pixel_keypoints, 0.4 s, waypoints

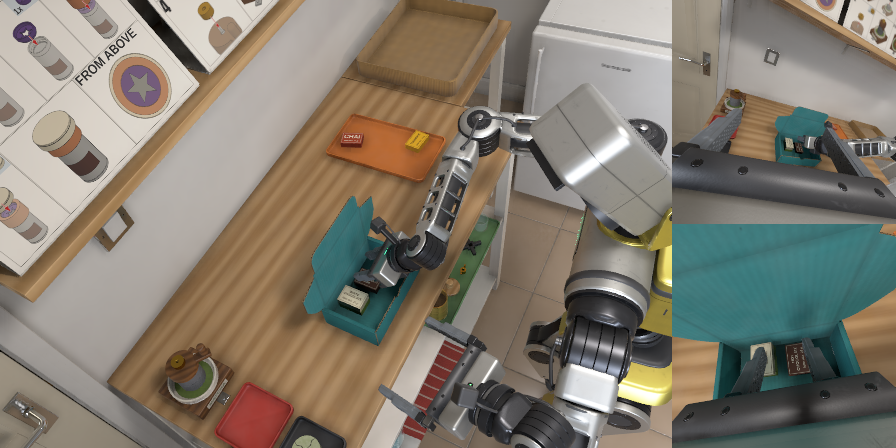R 66 93 1303, -52 20 83, 45 -76 47, 49. L 110 196 854, -68 -32 66, 59 -77 25, 110. Base. Camera 1203, -16 -59 -79

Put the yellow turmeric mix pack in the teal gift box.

R581475554541513546552476548 L643761500598645500549754500 B500500500
